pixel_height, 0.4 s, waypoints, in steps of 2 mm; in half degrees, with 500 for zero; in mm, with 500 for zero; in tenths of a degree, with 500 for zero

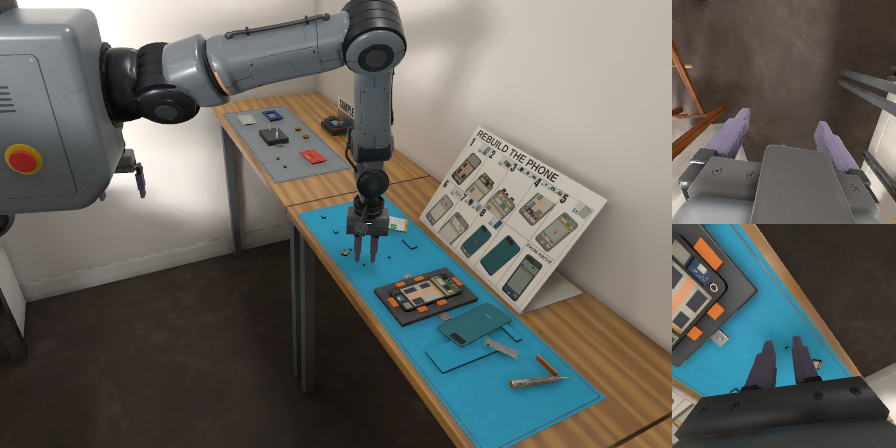R 90 700 936, 0 100 0, -100 0 6, 25. L -566 682 1167, 0 100 0, 98 0 18, 94. Base. Camera 1572, 2 55 84, 100 -3 0

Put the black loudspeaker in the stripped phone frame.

R345242430500535501500 L122192445
